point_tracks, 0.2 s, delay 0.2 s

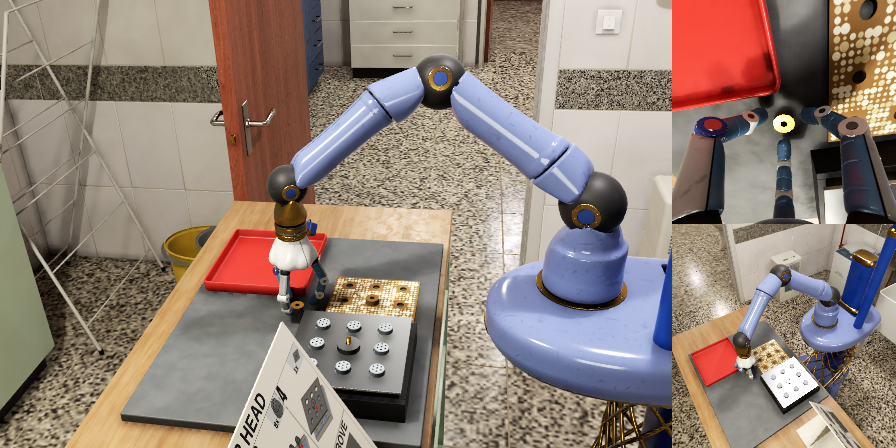R -77 151 1400, 4 88 48, 62 35 -70, 43, tips 0 -30 146, 26 15 146, -25 15 147. Base. Camera 841, -5 -88 -48
0: (291.5, 246.9, 1.343)
1: (286.6, 292.6, 1.423)
2: (305.4, 306.2, 1.378)
3: (0.000, -0.030, 0.146)
4: (0.026, 0.015, 0.146)
5: (-0.025, 0.015, 0.147)
base: (0.000, 0.000, 0.000)

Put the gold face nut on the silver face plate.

0: (292.3, 251.8, 1.348)
1: (289.0, 298.3, 1.423)
2: (304.2, 309.4, 1.387)
3: (0.000, -0.024, 0.146)
4: (0.021, 0.013, 0.146)
5: (-0.019, 0.011, 0.147)
